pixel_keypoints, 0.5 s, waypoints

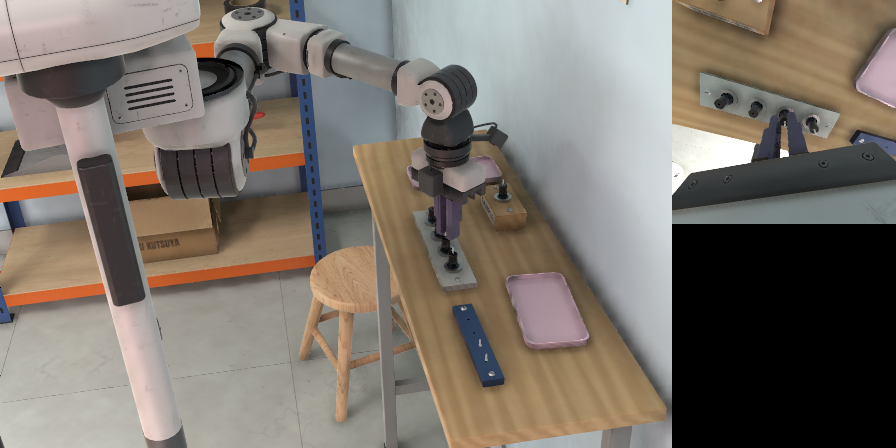R 171 6 1354, 7 85 53, 61 38 -69, 11. Base. Camera 1579, -7 -85 -52

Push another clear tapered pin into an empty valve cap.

R610385489602484490618497488 B500500500
